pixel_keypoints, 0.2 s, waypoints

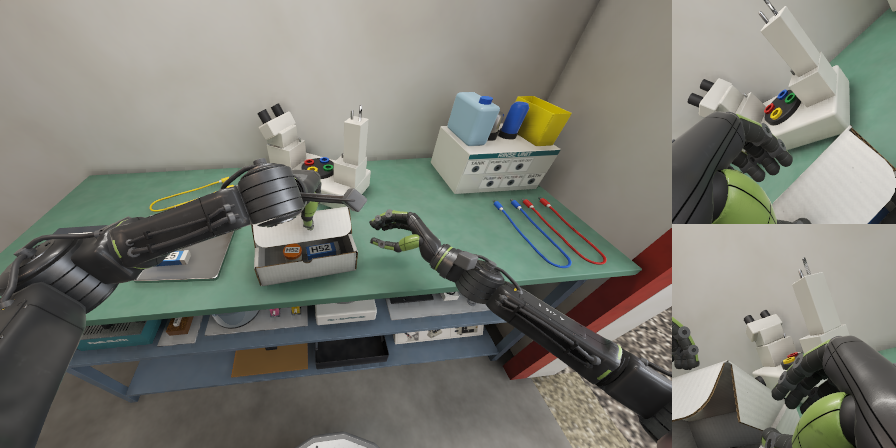R 91 18 574, -93 7 37, 6 -94 33, 25, tips 15 27 124, 21 67 126, 4 67 125, -13 67 122, -28 69 109. L -50 -26 531, 2 50 87, -8 86 -50, 48, tips 15 -15 125, 21 -78 125, 4 -78 125, -12 -78 122, -27 -81 109. Base. Camera 516, 0 -74 -67

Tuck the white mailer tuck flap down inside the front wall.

R592493525540522522536497507t500499500i500500500m500500500r500499500l500500500 L468423502473503499477459504t501500500i500500500m500501500r500501500l500500500 B500500500
